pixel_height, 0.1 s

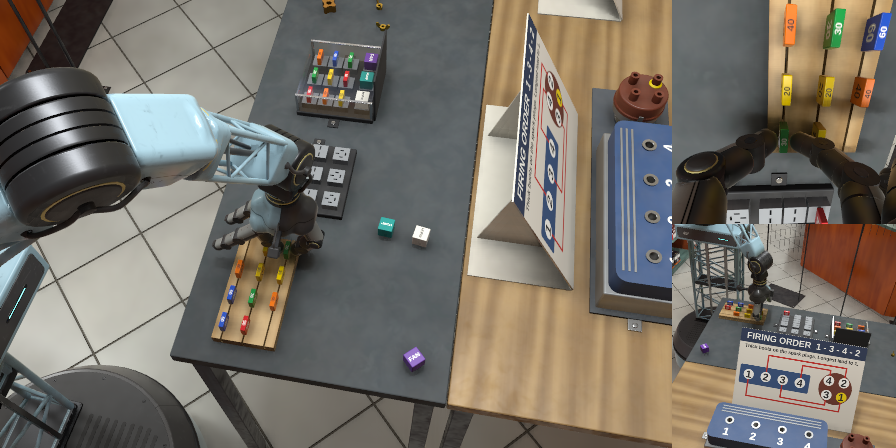R -152 1127 639, -8 100 1, -98 -8 19, 12, tips 0 -19 176, 30 122 159, 0 17 178, -30 116 164. Camera 1177, -5 85 52, 100 5 0

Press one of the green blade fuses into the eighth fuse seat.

R286244049500500500501t500500500i500504497m500500500r500505495
